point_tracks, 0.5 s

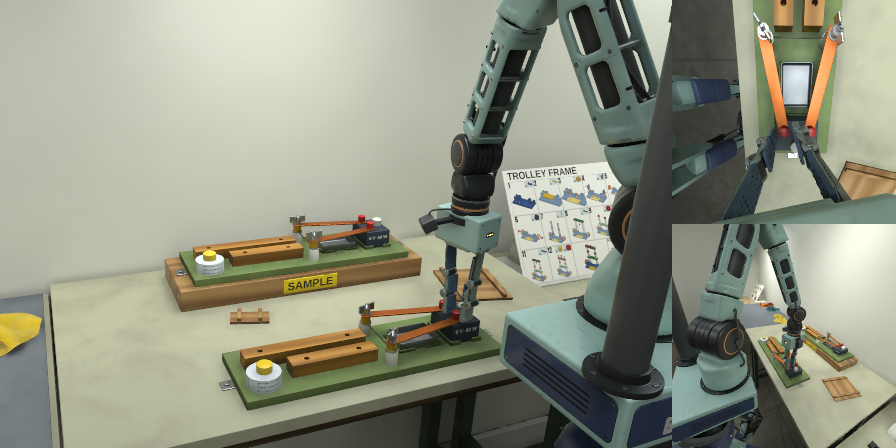R 218 146 1188, -4 93 35, -63 -30 71, 28. Base. Camera 627, 4 -94 -35
0: (464.6, 242.5, 1.146)
1: (467.4, 309.7, 1.171)
2: (447.1, 299.4, 1.205)
base: (0.000, 0.000, 0.000)

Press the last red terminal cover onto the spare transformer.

0: (466.0, 230.7, 1.138)
1: (468.8, 298.6, 1.164)
2: (448.4, 288.6, 1.198)
